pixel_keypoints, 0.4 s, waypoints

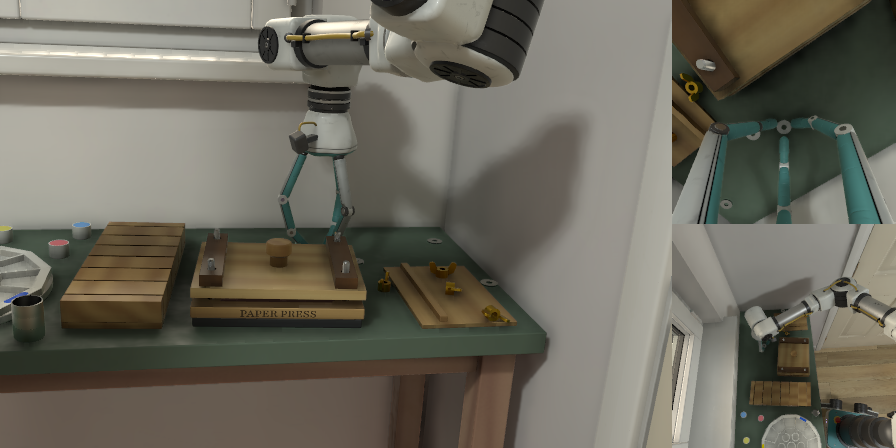R -22 35 1100, -6 95 30, -55 -28 79, 24, tips 0 -19 199, 16 9 200, -16 10 200. Base. Camera 380, 5 -95 -30

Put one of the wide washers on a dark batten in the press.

R488419501491544503477531499t500505500i495497500m505497500 B500500500
